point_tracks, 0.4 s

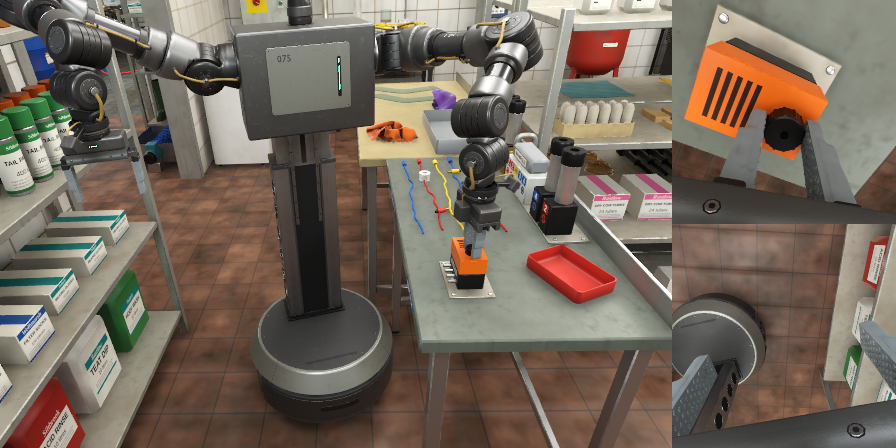R -465 -67 953, 4 86 50, -97 16 -20, 110. L 294 51 994, 4 86 50, 19 49 -85, 28. Base. Camera 660, -4 -86 -50
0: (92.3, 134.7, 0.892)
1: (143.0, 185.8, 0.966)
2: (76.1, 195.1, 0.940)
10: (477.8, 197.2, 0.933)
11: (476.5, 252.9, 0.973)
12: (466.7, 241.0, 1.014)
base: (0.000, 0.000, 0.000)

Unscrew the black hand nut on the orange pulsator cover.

0: (92.2, 134.6, 0.893)
1: (142.9, 185.7, 0.966)
2: (76.0, 195.0, 0.940)
10: (478.1, 196.5, 0.932)
11: (480.8, 248.0, 0.985)
12: (462.5, 244.3, 1.000)
